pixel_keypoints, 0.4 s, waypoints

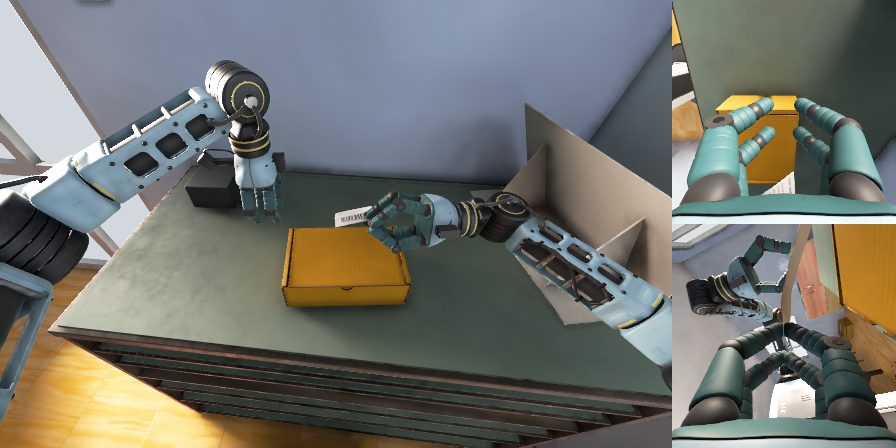R 62 -2 449, -100 4 -6, 1 90 43, 0, tips 18 -6 129, 19 6 129, -19 5 128, -19 -6 128. L -133 -28 527, 0 69 72, -3 -72 69, 20, tips 18 18 131, 19 -18 131, -19 -18 131, -19 18 131. Base. Head 0 45. Camera 1329, 0 -70 -71

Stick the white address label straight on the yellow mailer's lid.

R604505523535501524535517524t500507496i500488495m500489495r500510495 L427401511440470506438488514t500501500i500500500m500500500r500500500 B500500500 E500500
